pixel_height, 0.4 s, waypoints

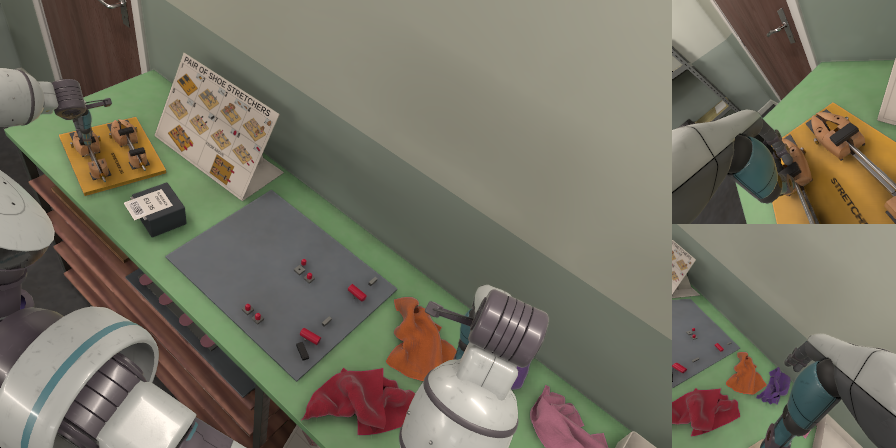R 345 844 516, 0 100 0, 46 0 89, 119, tips 21 -14 152, 30 130 154, 6 130 155. L -631 1221 1386, 3 100 -1, 45 -3 -89, 15, tips 21 -37 154, 33 -73 154, 9 -72 153. Base. Camera 1303, 9 74 67, 99 -13 0

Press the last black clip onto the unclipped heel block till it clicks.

R469339459500500500500 L083130104500500500510t500502500i500493501m500492501 B500500500
